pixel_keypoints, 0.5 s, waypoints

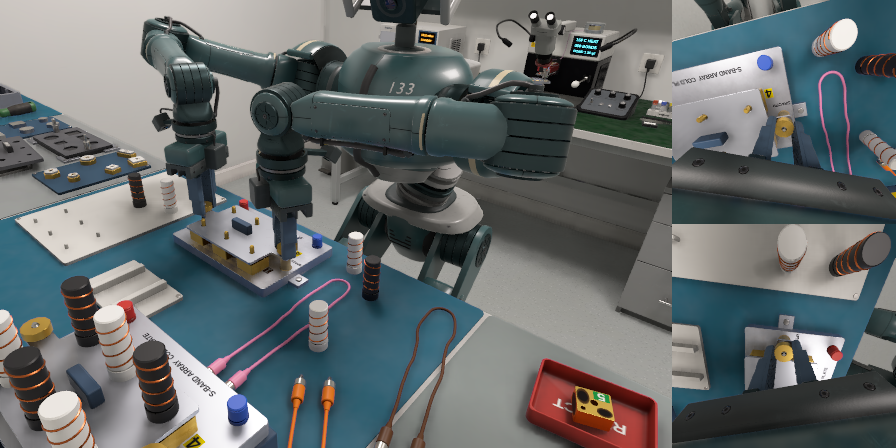R -233 -35 815, -3 87 49, 35 -45 82, 23. L -78 33 701, -3 87 49, 42 45 -79, 23. Base. Camera 430, 3 -87 -49

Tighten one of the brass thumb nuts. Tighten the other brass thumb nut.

R360372500362470521374469480 L446421499444534514453526486 B499500500
